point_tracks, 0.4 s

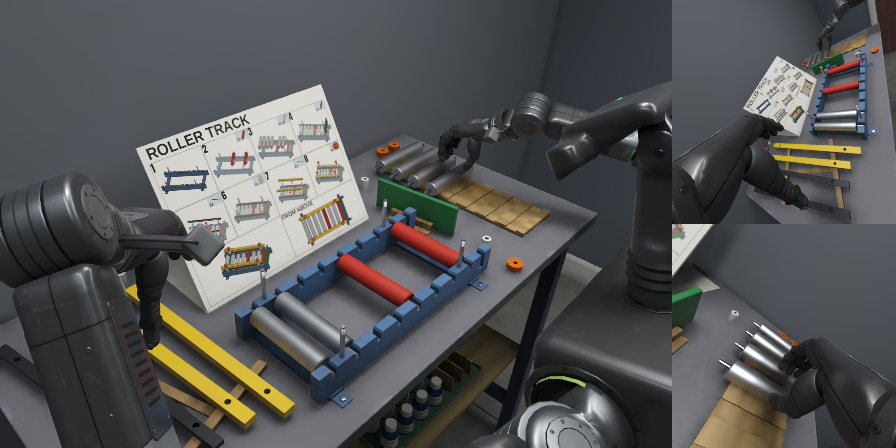R 272 -144 1327, -21 69 70, -69 -61 40, 38, tips 16 20 124, 21 73 126, 4 73 125, -13 74 122, -27 76 110. L -180 72 613, -1 72 70, -8 69 -71, 96, tips 15 12 123, 21 -106 124, 4 -106 125, -13 -107 122, -28 -104 102. Base. Camera 693, 2 -83 -56
0: (471.8, 118.8, 1.243)
1: (462.3, 168.2, 1.315)
2: (442.9, 153.9, 1.338)
3: (0.016, 0.020, 0.124)
4: (0.021, 0.073, 0.126)
5: (0.004, 0.073, 0.125)
6: (-0.013, 0.074, 0.122)
7: (-0.027, 0.076, 0.110)
10: (142.0, 207.6, 0.529)
11: (150.2, 335.4, 0.571)
12: (181.8, 250.6, 0.654)
13: (0.015, 0.012, 0.123)
14: (0.021, -0.106, 0.124)
15: (0.004, -0.106, 0.125)
16: (-0.013, -0.107, 0.122)
17: (-0.028, -0.104, 0.102)
base: (0.000, 0.000, 0.000)

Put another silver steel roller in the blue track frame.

0: (470.0, 128.6, 1.256)
1: (460.6, 177.1, 1.327)
2: (441.5, 162.8, 1.351)
4: (0.021, 0.074, 0.126)
